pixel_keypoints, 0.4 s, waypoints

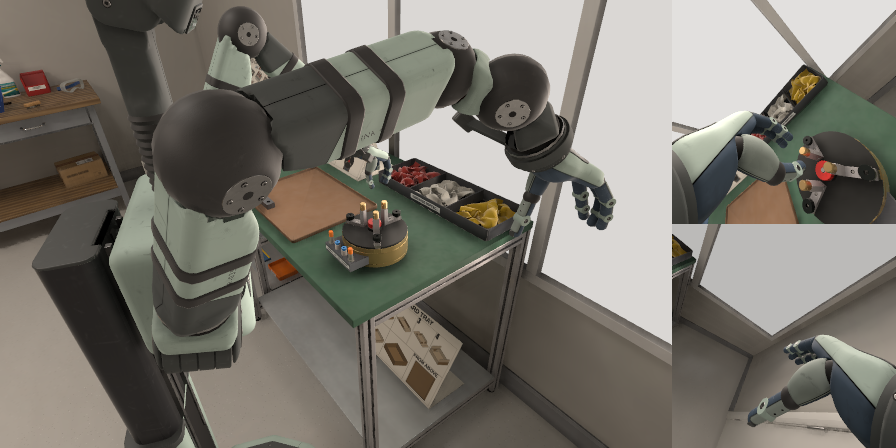R 270 -3 528, 7 84 54, 97 -18 16, 81, tips 13 -10 103, 18 89 104, 3 89 105, -11 90 102. L 110 -110 1114, 8 84 54, -77 39 -50, 30, tips 13 -18 104, 20 -61 105, 6 -60 105, -9 -34 55. Base. Camera 762, -7 -84 -54

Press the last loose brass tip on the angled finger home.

R736358500678507500749485500 L537349477531422478548411481t500500500i500500500m500500500r500500500 B500500500
